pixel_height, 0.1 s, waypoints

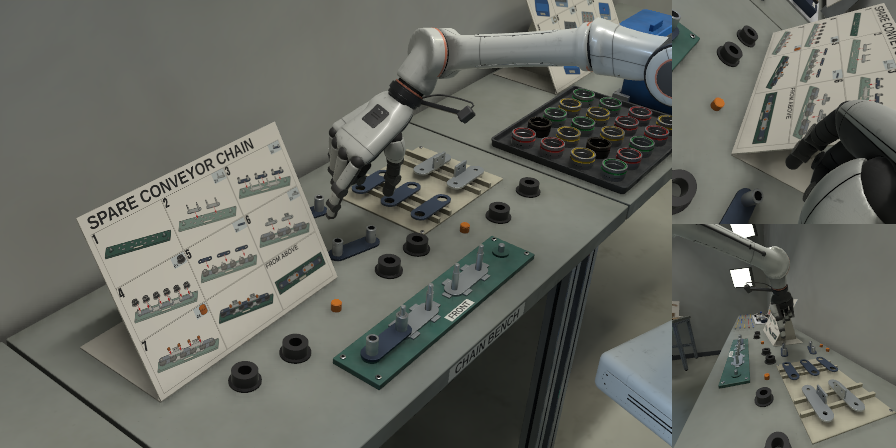R 72 852 1420, -10 99 13, -79 0 -62, 76, tips 21 0 177, 21 133 178, 9 62 105, -14 57 94, -30 55 85. Base. Camera 968, 2 54 84, 100 -3 0

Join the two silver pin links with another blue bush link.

R355215074501503502499i500500500m500500500r500500500l500500500 B500499500
